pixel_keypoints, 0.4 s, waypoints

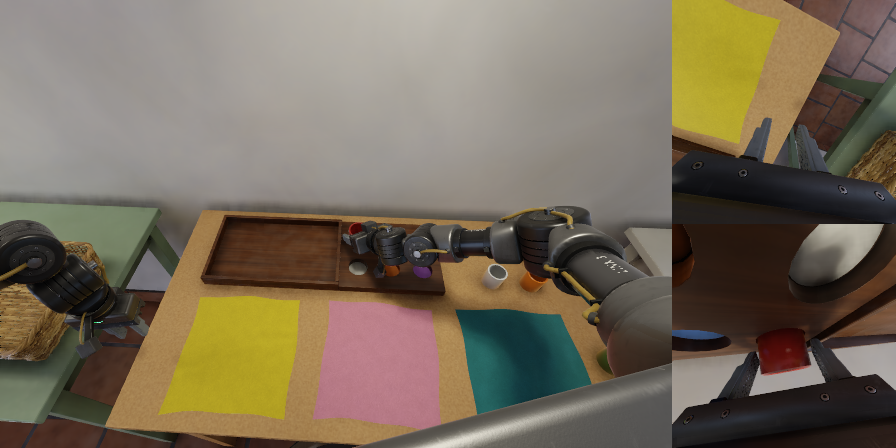R 67 27 913, -32 -12 94, -91 32 -27, 72. L -438 230 661, 0 64 77, -99 10 -8, 35. Base. Head -12 50. Camera 1545, 0 -64 -77

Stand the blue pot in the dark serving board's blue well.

R540517488536500489508516489 L264621500
